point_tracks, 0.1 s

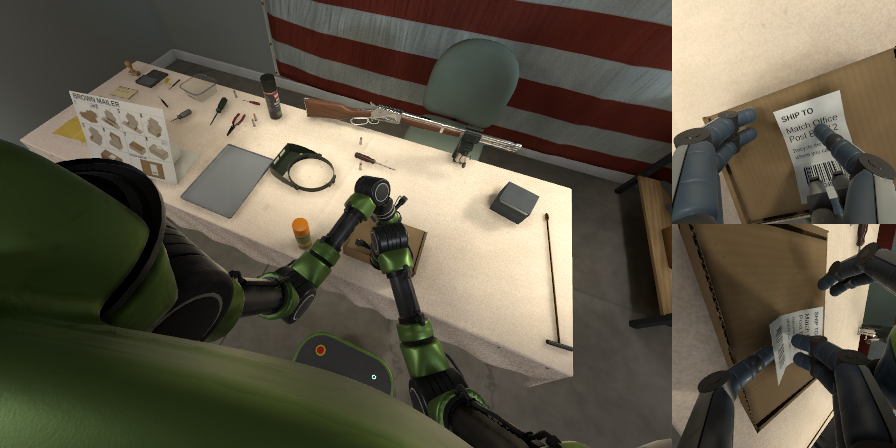R 164 71 862, 26 -14 96, 31 -93 -21, 18, tips 0 -18 145, 12 16 146, -12 17 147. L 171 4 907, 11 20 97, 67 71 -22, 62, tips 0 42 145, 12 -38 146, -12 -37 146. Base. Head 24 60. Camera 1627, 0 -50 -87
0: (381.4, 253.4, 0.748)
1: (382.5, 249.6, 0.867)
2: (386.4, 239.3, 0.858)
3: (0.000, -0.018, 0.145)
4: (0.012, 0.016, 0.146)
5: (-0.012, 0.017, 0.147)
10: (386.7, 216.2, 0.790)
11: (392.5, 232.6, 0.897)
12: (375.7, 215.7, 0.916)
13: (0.000, 0.042, 0.145)
14: (0.012, -0.038, 0.146)
15: (-0.012, -0.037, 0.146)
base: (0.000, 0.000, 0.000)
head: (0.420, 1.048)

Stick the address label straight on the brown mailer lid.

0: (381.2, 253.7, 0.746)
1: (382.3, 250.0, 0.865)
2: (386.3, 239.7, 0.857)
3: (0.000, -0.017, 0.144)
4: (0.012, 0.017, 0.147)
10: (386.6, 217.4, 0.794)
11: (392.0, 233.4, 0.902)
12: (375.1, 216.2, 0.920)
13: (0.000, 0.043, 0.146)
14: (0.012, -0.037, 0.146)
head: (0.417, 1.048)
